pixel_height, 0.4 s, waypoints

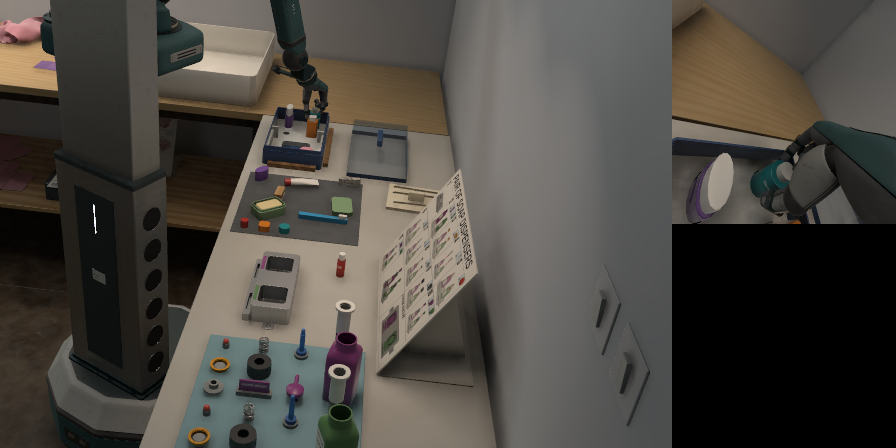R 24 960 2296, 2 100 -1, 68 -1 73, 29, tips 15 16 125, 16 78 126, 6 43 74. Base. Camera 1026, 5 51 86, 100 -10 0

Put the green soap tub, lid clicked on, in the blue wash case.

R315101107500502500501t500498500i500503500m500500500 B500500500
